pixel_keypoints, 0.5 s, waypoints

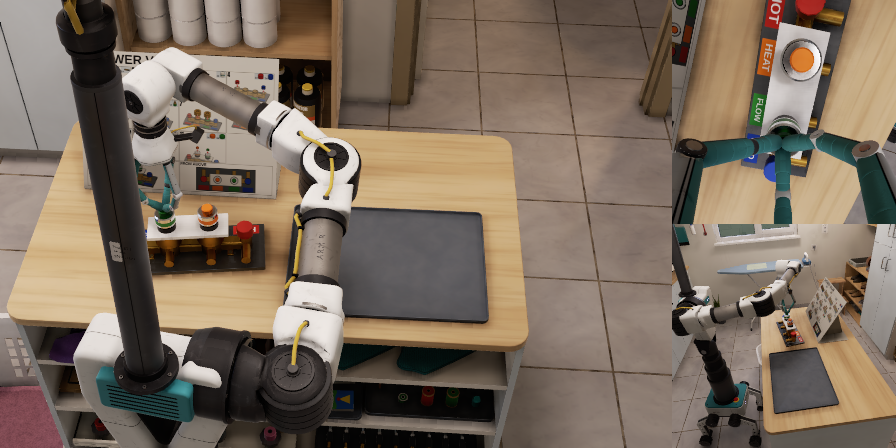R -336 -35 1871, -2 67 74, -26 71 -65, 0, tips 0 -9 198, 5 1 197, -5 1 197. Base. Camera 1495, 1 -68 -74

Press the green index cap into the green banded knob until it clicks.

R320405501330466500326477500t500504499i495498499m505498499 B500500500
